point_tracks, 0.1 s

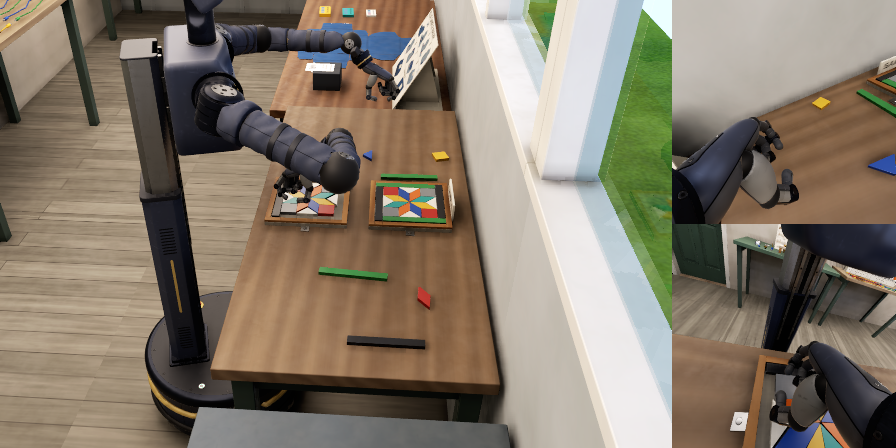R -123 -60 1880, -16 94 29, -93 -24 28, 14, tips 18 26 107, 17 68 108, 6 43 72, -10 41 61, -22 40 56. L 156 -410 2266, 2 96 27, -100 0 7, 19, tips 17 -23 106, 17 -70 108, 6 -44 74, -10 -40 66, -22 -39 59. Base. Camera 1095, 0 -81 -58
0: (297.3, 159.7, 1.846)
1: (296.7, 202.8, 1.876)
2: (285.6, 200.0, 1.885)
3: (0.018, 0.026, 0.107)
4: (0.017, 0.068, 0.108)
5: (0.006, 0.043, 0.072)
6: (-0.010, 0.041, 0.061)
7: (-0.022, 0.040, 0.056)
10: (381.2, 64.9, 2.233)
11: (375.4, 101.5, 2.267)
12: (387.0, 101.3, 2.265)
13: (0.017, -0.023, 0.106)
14: (0.017, -0.070, 0.108)
15: (0.006, -0.044, 0.074)
16: (-0.010, -0.040, 0.066)
17: (-0.022, -0.039, 0.059)
base: (0.000, 0.000, 0.000)

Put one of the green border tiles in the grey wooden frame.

0: (311.9, 169.7, 1.796)
1: (306.9, 213.3, 1.828)
2: (297.2, 208.6, 1.844)
3: (0.017, 0.026, 0.107)
4: (0.017, 0.067, 0.108)
5: (0.006, 0.043, 0.074)
6: (-0.010, 0.040, 0.063)
7: (-0.022, 0.040, 0.058)
10: (381.1, 64.8, 2.233)
11: (375.2, 101.4, 2.267)
12: (387.0, 101.3, 2.264)
13: (0.017, -0.023, 0.107)
17: (-0.021, -0.039, 0.059)
